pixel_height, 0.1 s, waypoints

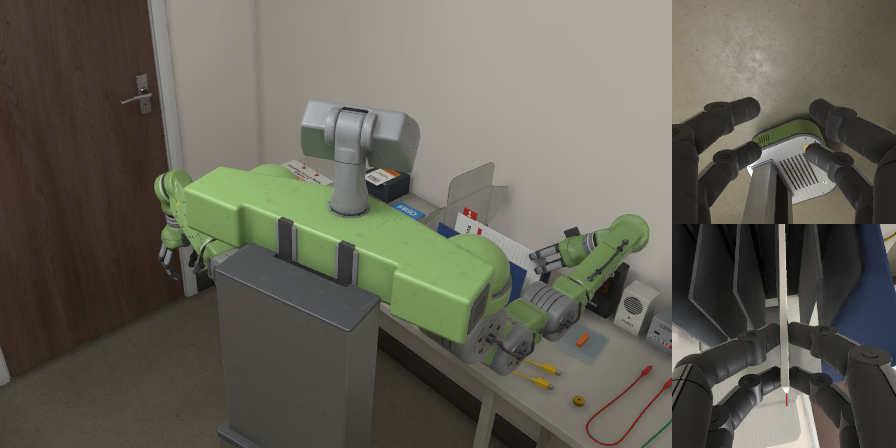R 532 996 1356, -56 68 48, -74 -15 -65, 0, tips 18 -7 145, 18 8 146, -18 8 146, -18 -7 146. L -375 1091 1422, 0 100 0, 86 0 51, 33, tips 18 25 147, 18 -25 147, -18 -25 147, -18 25 147. Base. Camera 1198, 1 55 83, 100 -2 0

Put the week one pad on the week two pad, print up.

R539258212500501501500t500525485i500463475m500465477r500536475 L183268106500500500501t500500500i500499500m500499500r500501500 B500499500
